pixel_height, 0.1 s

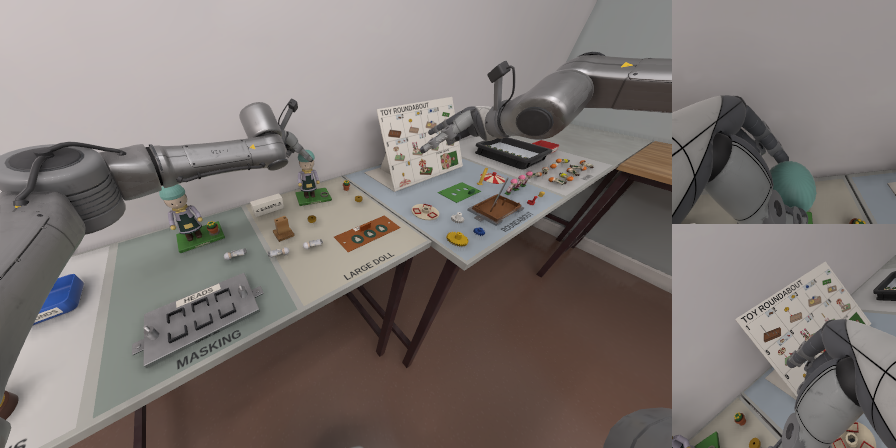R 231 192 580, -72 58 38, 47 0 88, 72, tips 9 -10 133, 17 110 135, 6 46 84, -11 43 71. L -106 295 733, 60 71 38, 58 -5 -81, 34, tips 12 -12 134, 16 -76 135, 7 -48 68, -11 -47 60. Base. Camera 464, 0 63 78, 100 0 0

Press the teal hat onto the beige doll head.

R426138266500501500495t501506501i499497500m500500497r500500500 L302153168500500500485t499490499i501508498m500501500r500501500 B500500500
